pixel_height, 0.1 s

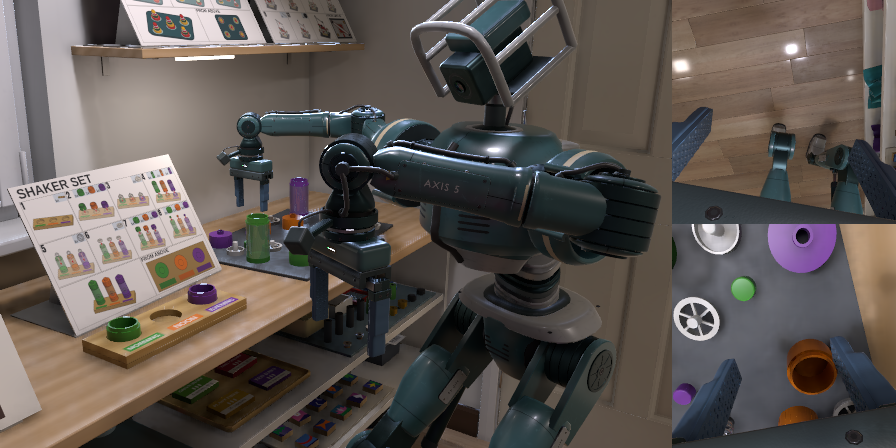R -216 452 1722, 0 100 0, -82 0 57, 73. L 18 359 771, 0 100 0, -57 0 82, 110. Base. Camera 558, 0 28 96, 100 -1 0

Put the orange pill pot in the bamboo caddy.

R257207085501503500500 L346326199 B500500500
